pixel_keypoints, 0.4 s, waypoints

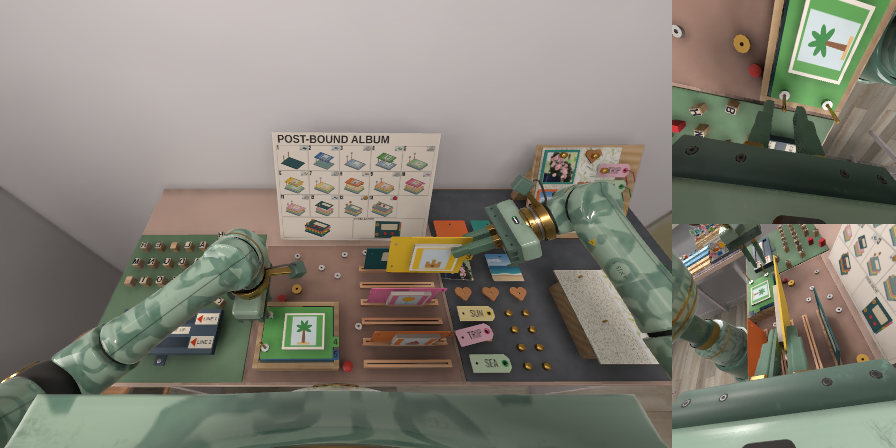R 236 47 539, -85 36 39, 3 -69 72, 9. L -150 173 585, -1 58 81, 1 81 -58, 25. Base. Head 0 54. Camera 1472, 0 -58 -81

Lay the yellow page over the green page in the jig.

R642515512583563490582556486 L414584491426636491429604492 E501500
